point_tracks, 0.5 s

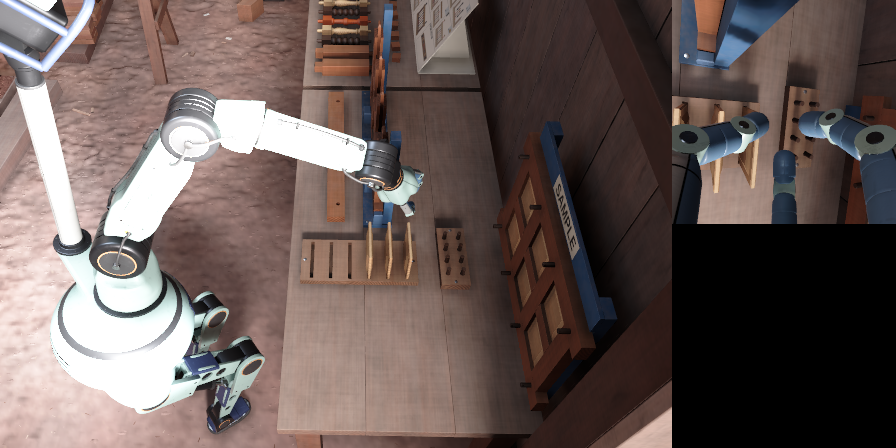R 165 -66 1362, 35 20 91, 90 20 -39, 27, tips 0 -21 147, 19 10 147, -18 11 146. Base. Camera 1289, 0 -59 -81
0: (393.0, 180.7, 1.252)
1: (397.0, 192.7, 1.371)
2: (416.2, 196.3, 1.352)
3: (0.000, -0.021, 0.147)
4: (0.019, 0.010, 0.147)
5: (-0.018, 0.011, 0.146)
base: (0.000, 0.000, 0.000)

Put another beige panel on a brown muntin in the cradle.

0: (379.6, 187.4, 1.269)
1: (373.2, 212.2, 1.380)
2: (393.2, 213.1, 1.371)
3: (0.000, -0.022, 0.147)
4: (0.019, 0.011, 0.146)
5: (-0.019, 0.011, 0.146)
